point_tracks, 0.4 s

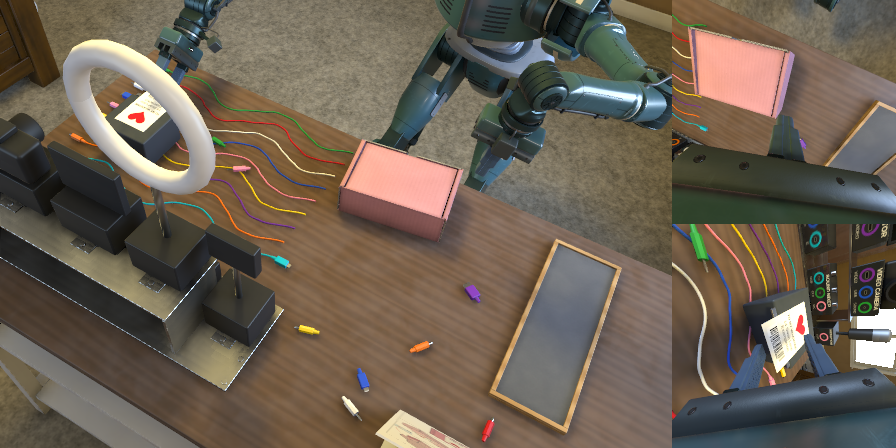R -377 -288 1352, -43 90 0, -23 -11 -97, 54. L 268 -103 1143, -26 54 80, 90 43 0, 0. Base. Camera 1007, 6 -61 -79
0: (183.8, 38.7, 1.351)
1: (168.0, 94.2, 1.388)
2: (150.8, 83.4, 1.316)
10: (514.3, 122.7, 1.047)
11: (487.1, 169.0, 1.144)
12: (477.2, 164.3, 1.143)
base: (0.000, 0.000, 0.000)

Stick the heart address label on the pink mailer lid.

0: (183.0, 39.4, 1.350)
1: (167.0, 94.9, 1.387)
2: (149.8, 84.1, 1.314)
10: (514.3, 122.5, 1.047)
11: (487.1, 168.8, 1.144)
12: (477.2, 164.0, 1.143)
